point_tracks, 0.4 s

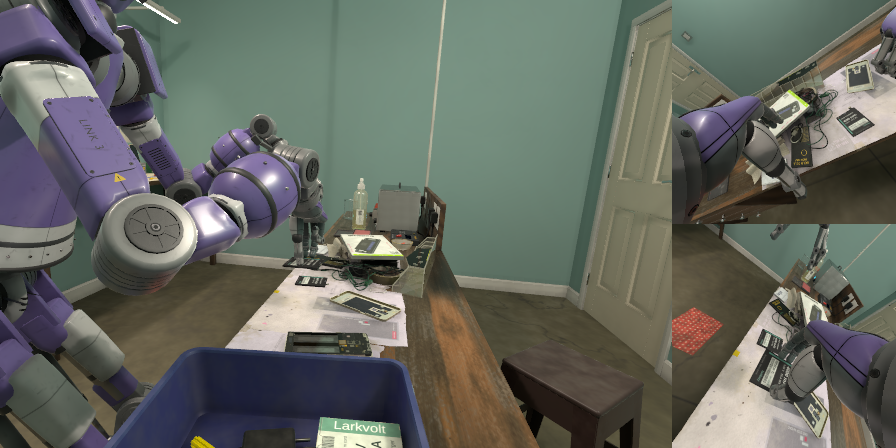R -68 69 765, -3 98 20, 23 -19 95, 45, tips 14 17 124, 23 76 125, 7 78 125, -10 43 56. L -111 -73 1030, -5 98 20, -100 -6 7, 96, tips 15 12 123, 21 -106 124, 4 -106 125, -13 -107 122. Base. Camera 329, 5 -98 -20
0: (304.0, 199.5, 0.741)
1: (298.5, 259.5, 0.734)
2: (308.0, 251.1, 0.796)
3: (0.014, 0.017, 0.124)
4: (0.023, 0.076, 0.125)
5: (0.007, 0.078, 0.125)
6: (-0.010, 0.043, 0.056)
10: (297.7, 155.5, 1.006)
11: (276.6, 196.6, 1.034)
12: (316.4, 199.0, 1.026)
13: (0.015, 0.012, 0.123)
14: (0.021, -0.106, 0.124)
15: (0.004, -0.106, 0.125)
16: (-0.013, -0.107, 0.122)
base: (0.000, 0.000, 0.000)

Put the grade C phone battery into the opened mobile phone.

0: (311.1, 201.7, 0.659)
1: (310.6, 268.5, 0.655)
2: (314.8, 261.0, 0.704)
3: (0.016, 0.031, 0.122)
4: (0.023, 0.070, 0.124)
5: (0.006, 0.071, 0.123)
